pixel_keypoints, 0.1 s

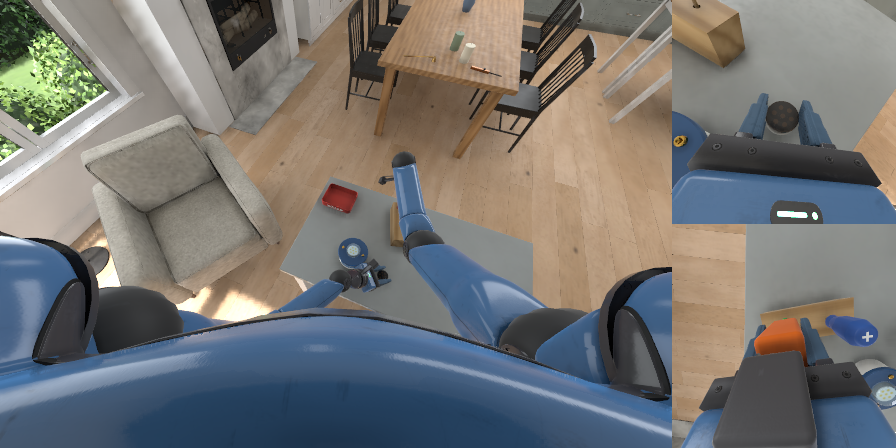R 301 -95 920, 35 47 81, -11 88 -47, 46. L 189 199 879, 78 5 62, 30 84 -45, 44. Base. Camera 932, 0 -47 -88

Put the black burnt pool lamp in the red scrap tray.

R569437499571452503572477495 L525579500548579510546570490 B500500500
